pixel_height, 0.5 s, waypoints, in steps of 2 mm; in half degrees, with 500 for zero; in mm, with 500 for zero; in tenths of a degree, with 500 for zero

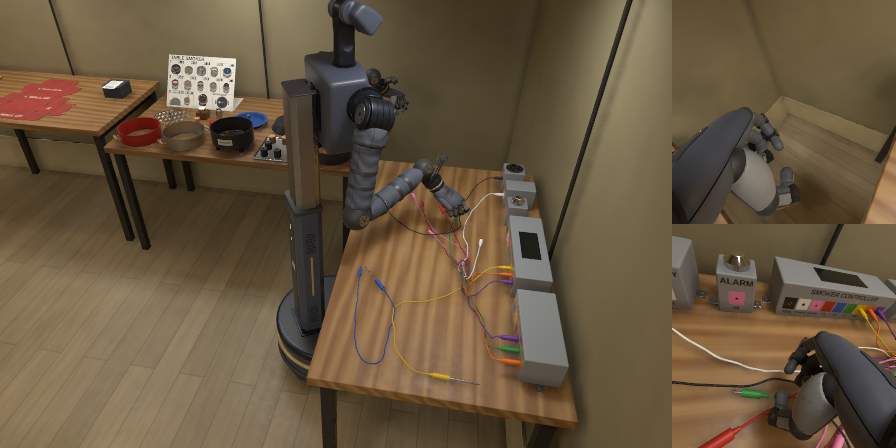R 429 1126 1565, 22 94 25, 76 0 -65, 12, tips 17 28 106, 17 66 108, 7 44 74, -10 40 66, -21 39 59. L 278 1007 2146, 24 94 -25, -72 0 -70, 12, tips 17 -27 107, 17 -66 108, 6 -44 74, -10 -40 66, -21 -39 60. Base. Camera 2032, -1 60 80, 100 1 0

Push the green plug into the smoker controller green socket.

R451216438500498500501t500500500i500500500m500500499r500500500l500500500 L400114512500500500499i500500500m500500500r500500500l500500500
